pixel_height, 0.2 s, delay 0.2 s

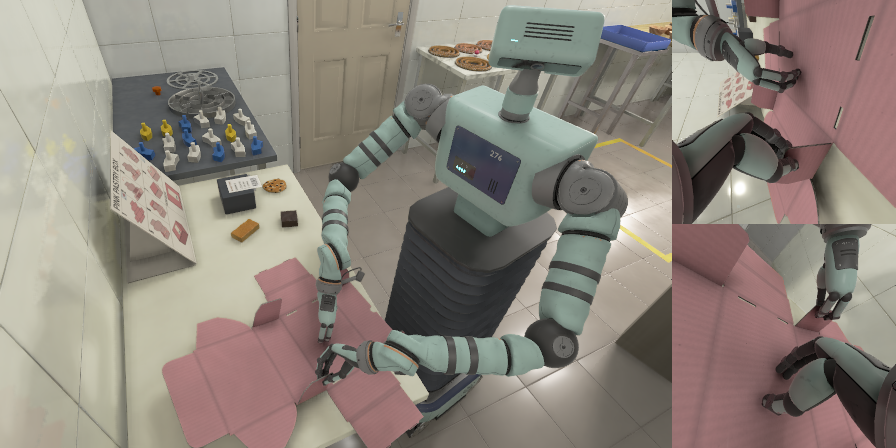R 11 855 539, -10 100 0, -10 -1 -99, 31, tips 13 16 104, 18 59 105, 4 61 105. L 10 804 389, -57 71 -41, 58 0 -81, 0, tips 13 -32 104, 18 -41 104, 4 -42 105. Base. Camera 871, 3 67 74, 100 -5 0

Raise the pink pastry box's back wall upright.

R323331001501500501499t498501500i500498500m500500500 L332372061499500501500t504473485i497516490m500512492 B500500500
